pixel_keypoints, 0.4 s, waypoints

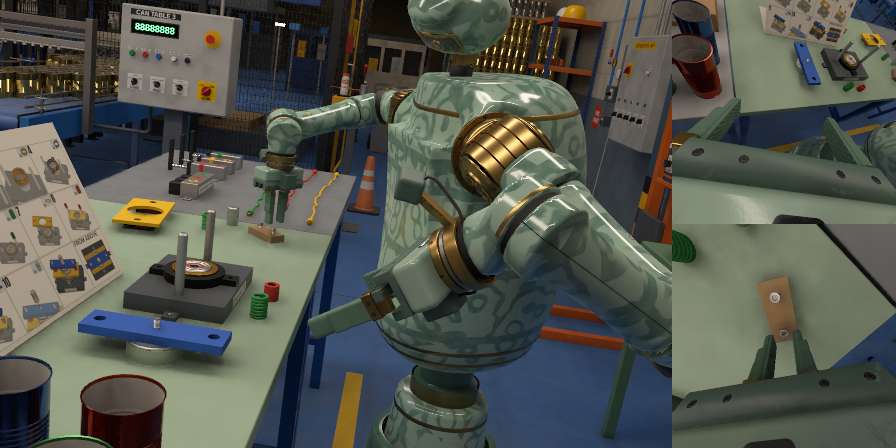R -144 -15 1623, -13 96 25, 72 -9 69, 23. L 16 80 717, -74 37 56, 48 -30 83, 110. Base. Camera 470, 13 -96 -25

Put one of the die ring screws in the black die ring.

R443425503430501502444499502 L610555500 B500500500
